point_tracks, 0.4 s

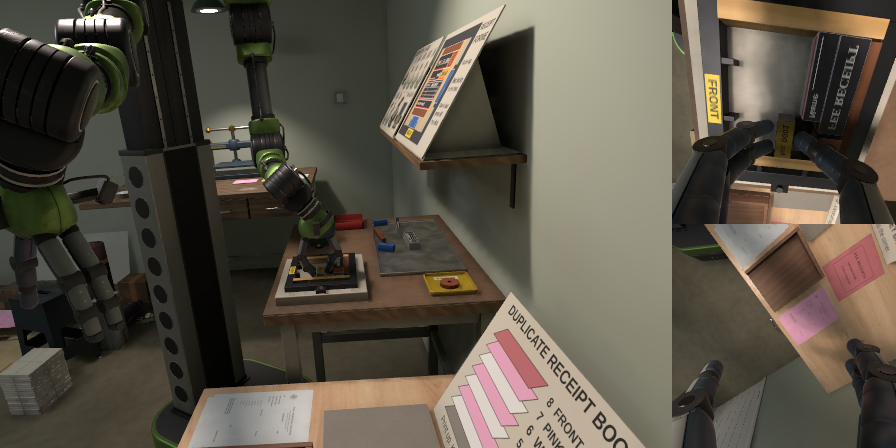R -296 91 470, 7 95 29, 86 9 -50, 126, tips 0 -75 146, 12 74 147, -12 74 147. L -40 112 1100, 6 95 30, 100 -6 0, 21, tips 0 20 145, 12 -19 146, -12 -18 146. Base. Camera 473, -7 -96 -29
0: (31.3, 199.7, 0.435)
1: (27.6, 295.7, 0.507)
2: (101.6, 320.6, 0.433)
3: (0.000, -0.075, 0.146)
4: (0.012, 0.074, 0.147)
5: (-0.012, 0.074, 0.147)
10: (315.6, 222.1, 1.064)
11: (327.3, 266.8, 1.099)
12: (311.1, 267.8, 1.100)
13: (0.000, 0.020, 0.145)
14: (0.012, -0.019, 0.146)
15: (-0.012, -0.018, 0.146)
base: (0.000, 0.000, 0.000)

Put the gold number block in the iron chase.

0: (30.9, 199.7, 0.435)
1: (27.3, 295.6, 0.507)
2: (101.3, 320.5, 0.433)
10: (295.4, 225.1, 1.068)
11: (324.3, 262.8, 1.096)
12: (309.6, 269.3, 1.101)
